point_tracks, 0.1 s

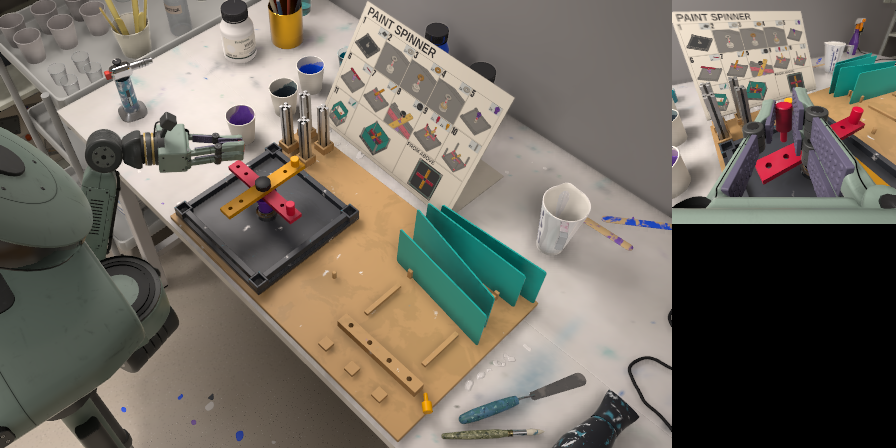R -202 -156 1381, 97 -7 25, 21 78 -59, 16. Camera 1195, -1 -61 -80
0: (171.1, 147.1, 1.351)
1: (231.9, 138.1, 1.392)
2: (234.2, 151.2, 1.370)

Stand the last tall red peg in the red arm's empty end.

0: (168.6, 156.6, 1.392)
1: (227.3, 141.8, 1.418)
2: (229.3, 151.9, 1.401)
